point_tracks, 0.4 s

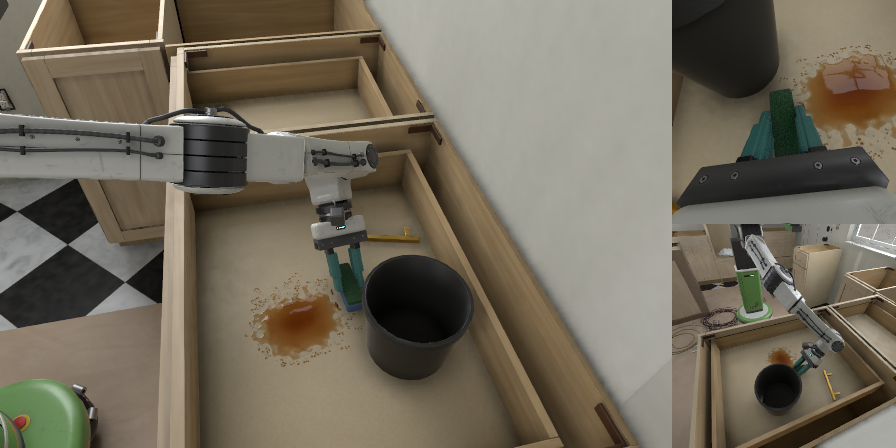R 24 112 922, 19 98 5, -96 20 -22, 32. Camera 779, 2 -69 -73
0: (335.5, 219.8, 0.916)
1: (360.5, 278.3, 0.928)
2: (334.8, 284.5, 0.917)

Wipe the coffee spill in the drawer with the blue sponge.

0: (301.6, 243.7, 0.874)
1: (325.4, 305.5, 0.884)
2: (302.0, 310.9, 0.875)
